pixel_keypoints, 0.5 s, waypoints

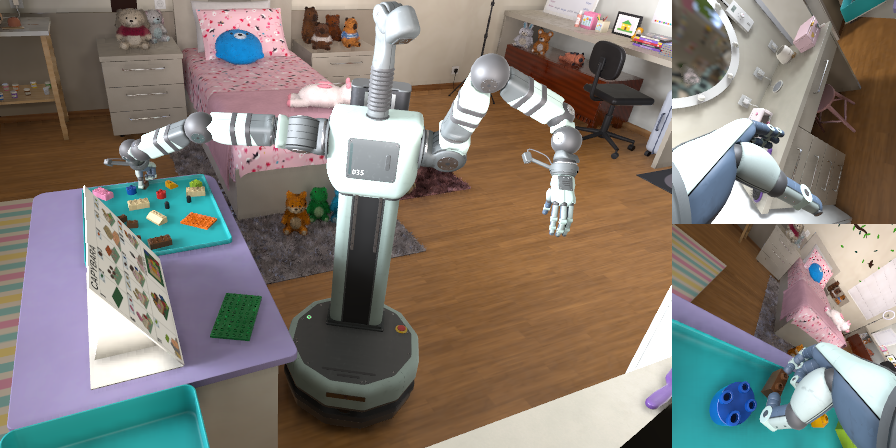R -667 -138 1817, -8 84 54, 8 -53 84, 18, tips 14 17 90, 14 59 91, 5 36 62, -8 34 56. L 533 -7 1291, -6 84 53, 12 -53 84, 81, tips 13 10 103, 18 -89 104, 3 -90 105, -11 -90 102. Base. Camera 1688, 6 -84 -53

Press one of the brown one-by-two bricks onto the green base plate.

R305389496308438500311433492t500509498i501491498m501500495r500500496 L726430500707479500716510500 B500500500
